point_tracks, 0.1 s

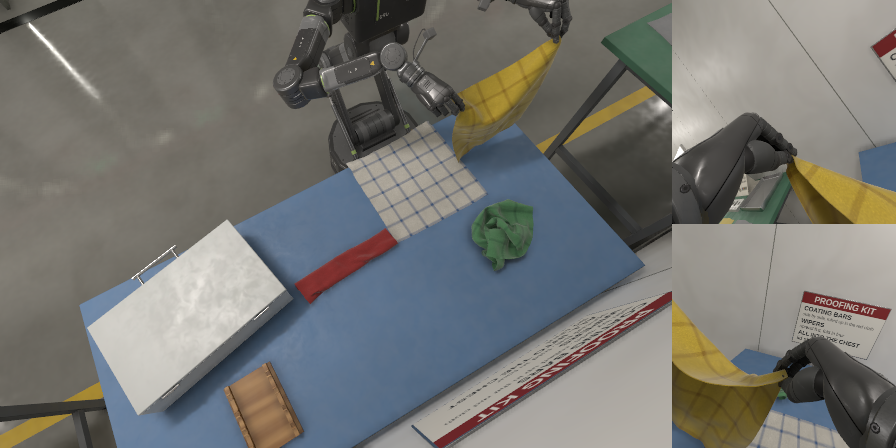R 332 -317 1049, 68 41 61, 33 57 -75, 0, tips 17 50 120, 26 57 126, 6 46 121, -10 43 56, -22 42 51. L 560 -476 960, 58 68 45, -51 -13 85, 0, tips 17 -44 125, 27 -48 125, 6 -46 125, -10 -43 56, -22 -42 51. Base. Camera 2019, -6 -38 -92
0: (432.3, 80.7, 0.976)
1: (452.9, 107.1, 1.056)
2: (457.0, 109.6, 1.041)
3: (0.017, 0.050, 0.120)
4: (0.026, 0.057, 0.126)
5: (0.006, 0.046, 0.121)
6: (-0.010, 0.043, 0.056)
7: (-0.022, 0.042, 0.051)
10: (540.3, -10.8, 0.907)
11: (552.3, 35.9, 0.969)
12: (560.2, 33.6, 0.952)
13: (0.017, -0.044, 0.125)
14: (0.027, -0.048, 0.125)
15: (0.006, -0.046, 0.125)
16: (-0.010, -0.043, 0.056)
17: (-0.022, -0.042, 0.051)
base: (0.000, 0.000, 0.000)

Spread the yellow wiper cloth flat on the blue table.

0: (430.5, 73.7, 0.954)
1: (449.9, 105.2, 1.033)
2: (454.3, 107.0, 1.017)
3: (0.018, 0.065, 0.112)
4: (0.021, 0.042, 0.119)
5: (0.006, 0.042, 0.119)
6: (-0.010, 0.043, 0.055)
7: (-0.021, 0.041, 0.051)
10: (542.4, -11.3, 0.916)
11: (551.5, 37.3, 0.976)
12: (559.0, 35.4, 0.959)
13: (0.019, -0.076, 0.110)
14: (0.019, -0.034, 0.119)
15: (0.004, -0.033, 0.116)
17: (-0.021, -0.041, 0.051)
